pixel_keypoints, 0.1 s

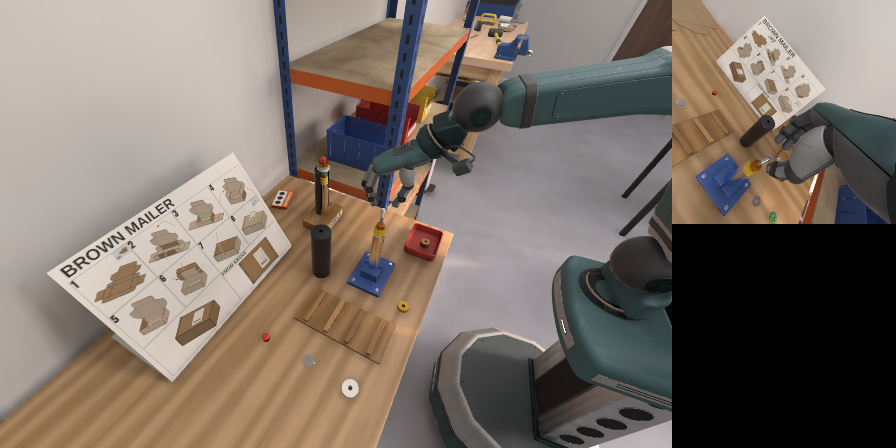R 103 -51 632, -5 72 69, -97 -20 13, 28, tips 15 25 124, 24 68 126, 7 68 126. Base. Camera 1440, 3 -72 -70

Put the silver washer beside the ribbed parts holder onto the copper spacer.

R560381491561463491536455493t500500500i500501500m500501500 B500500500
